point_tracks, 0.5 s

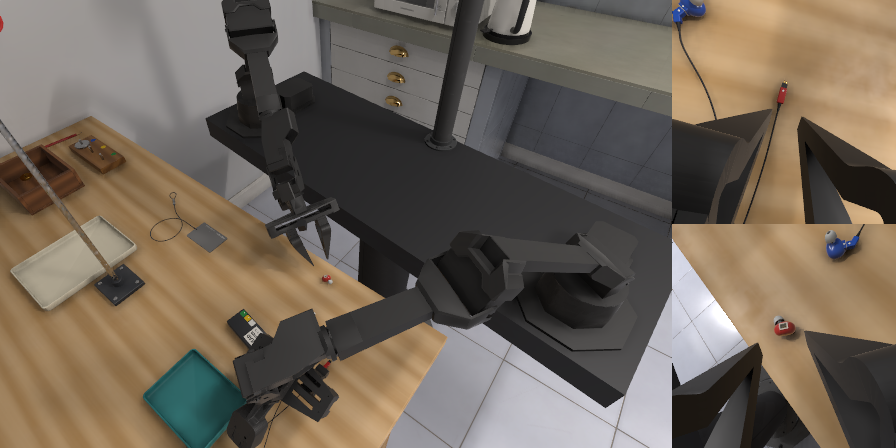R -37 68 807, 34 91 24, -90 39 -21, 31. L -35 247 652, 33 31 89, 76 46 -45, 20. Camera 688, -2 -68 -73
0: (296.1, 202.6, 0.778)
1: (328.1, 250.8, 0.812)
2: (305.9, 260.8, 0.802)
10: (281.7, 372.3, 0.545)
11: (323.1, 377.6, 0.643)
12: (305.7, 362.6, 0.661)

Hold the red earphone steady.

0: (296.8, 205.2, 0.781)
1: (328.4, 253.3, 0.815)
2: (306.2, 263.2, 0.804)
10: (283.3, 373.9, 0.554)
11: (324.3, 378.4, 0.652)
12: (307.0, 363.8, 0.670)
